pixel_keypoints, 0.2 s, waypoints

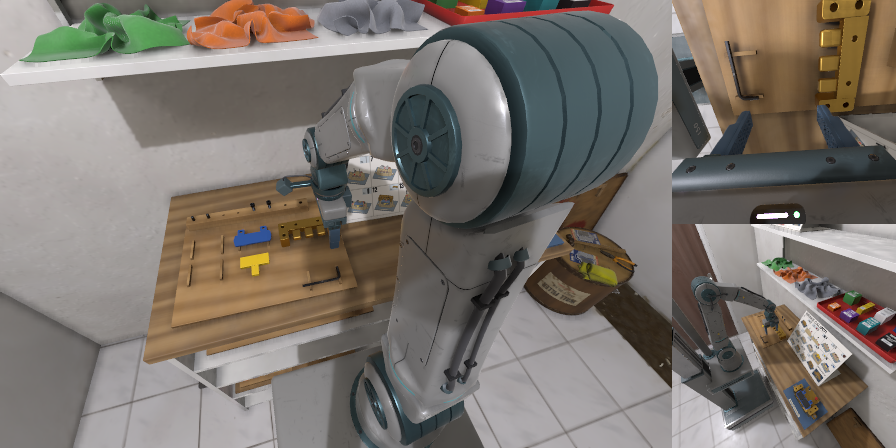R -14 13 650, 0 66 75, -24 -73 64, 76. Base. Head -15 49. Camera 611, 0 -66 -75

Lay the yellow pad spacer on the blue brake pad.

R464458502473539501466493501 B500500500 E501500
